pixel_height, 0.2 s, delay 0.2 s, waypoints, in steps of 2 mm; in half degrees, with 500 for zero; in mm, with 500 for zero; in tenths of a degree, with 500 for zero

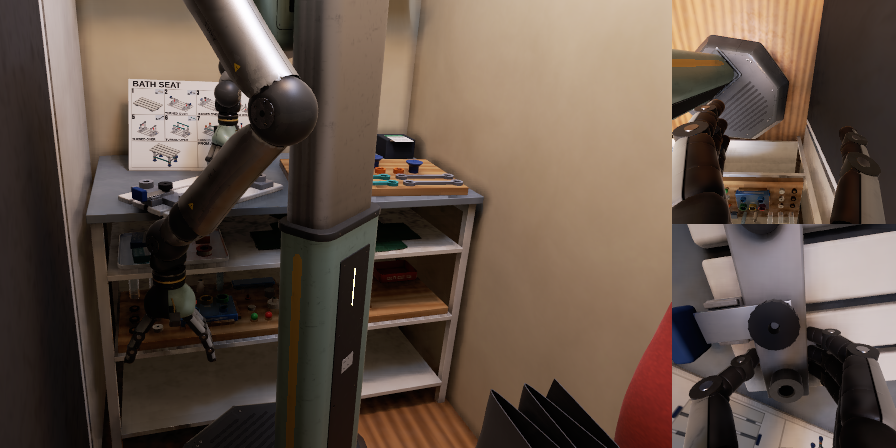R -297 467 1637, 0 100 1, -62 1 -79, 50, tips 0 -35 145, 23 31 146, 0 32 146, -23 33 146. L -279 630 921, -1 100 -2, -96 -2 -29, 126, tips 0 76 145, 23 -74 147, 0 -74 147, -23 -74 147. Base. Camera 1301, 2 35 94, 100 -6 0

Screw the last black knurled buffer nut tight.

R230171417501514500485t500529491i500485496m500484496r500483496 L170351336500500500500 B500500500
